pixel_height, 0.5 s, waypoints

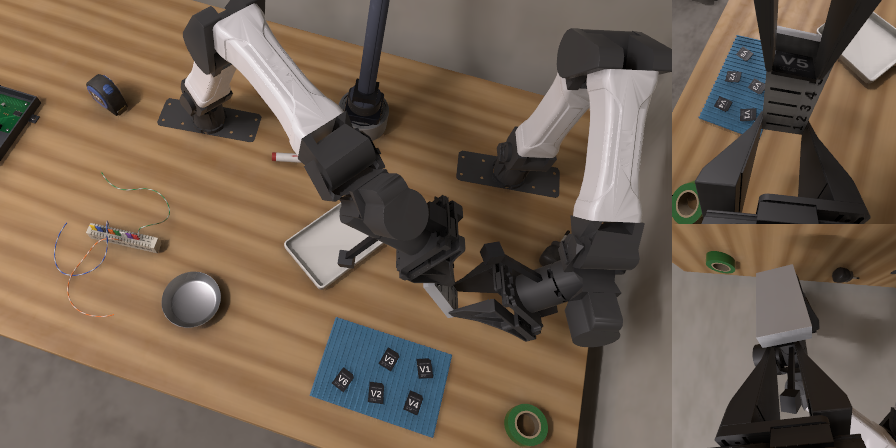R 181 721 270, 85 50 -18, 9 20 97, 23. L 211 791 256, -69 72 -10, 13 25 96, 43. Camera 908, 3 90 43, 100 -3 0

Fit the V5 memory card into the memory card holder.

R446270187501498499499 L459295118502500502490
